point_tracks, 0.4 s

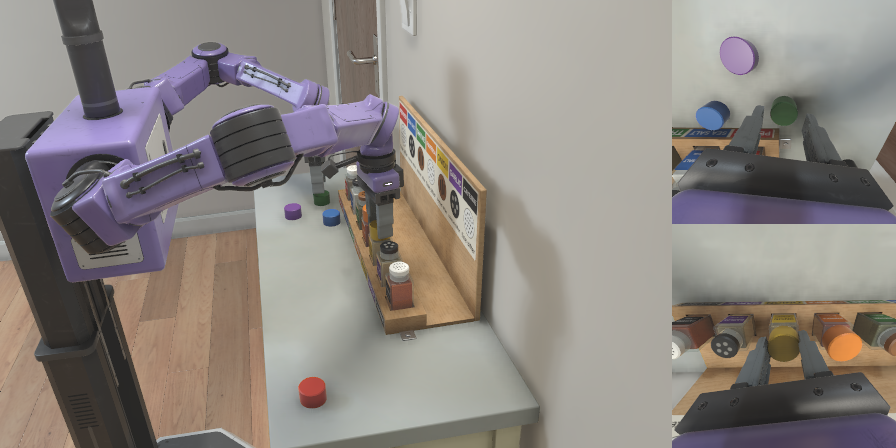R 85 3 1151, 8 88 48, -31 -43 85, 39. L -42 -101 1474, 8 88 47, 3 -47 88, 53. Base. Camera 660, -7 -88 -47
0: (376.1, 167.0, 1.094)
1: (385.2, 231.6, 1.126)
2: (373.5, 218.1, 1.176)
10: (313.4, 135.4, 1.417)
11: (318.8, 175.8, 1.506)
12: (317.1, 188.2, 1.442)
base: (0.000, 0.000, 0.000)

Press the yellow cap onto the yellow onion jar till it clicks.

0: (377.5, 171.6, 1.098)
1: (384.5, 234.9, 1.134)
2: (374.9, 223.5, 1.176)
10: (315.1, 135.8, 1.418)
11: (320.2, 176.1, 1.507)
12: (318.6, 188.5, 1.442)
